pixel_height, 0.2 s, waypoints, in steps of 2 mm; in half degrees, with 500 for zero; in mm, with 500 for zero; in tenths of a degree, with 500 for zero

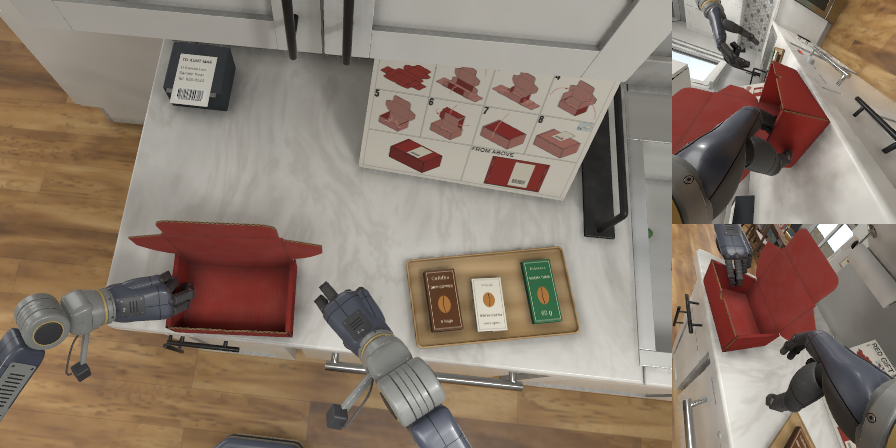R 18 940 132, 1 98 21, -63 -15 76, 67, tips 15 6 125, 24 88 125, 6 88 125, -10 40 66, -22 39 60. L -292 1035 195, 22 84 49, -98 19 10, 11, tips 13 -38 123, 24 -64 124, 7 -64 125, -10 -43 56, -22 -42 51. Base. Camera 1990, 0 95 30, 100 -1 0

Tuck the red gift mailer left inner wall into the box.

R359318525500518504501t500499500i500500500m500500500r500500500l500500500 L169292492500500500529t501521501i500483501m500486500r500502504l501502503 B500500500
